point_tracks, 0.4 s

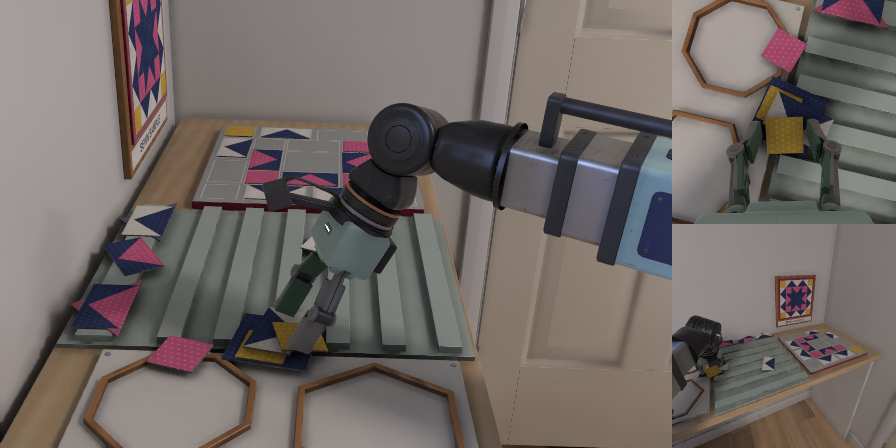R -43 103 851, -51 81 28, -26 -46 85, 57. Base. Camera 510, 4 -90 -44
0: (353.3, 228.4, 0.817)
1: (302.6, 341.2, 0.818)
2: (286.8, 300.2, 0.884)
base: (0.000, 0.000, 0.000)

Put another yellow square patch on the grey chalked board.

0: (352.4, 233.8, 0.820)
1: (301.5, 346.0, 0.821)
2: (285.8, 304.6, 0.886)
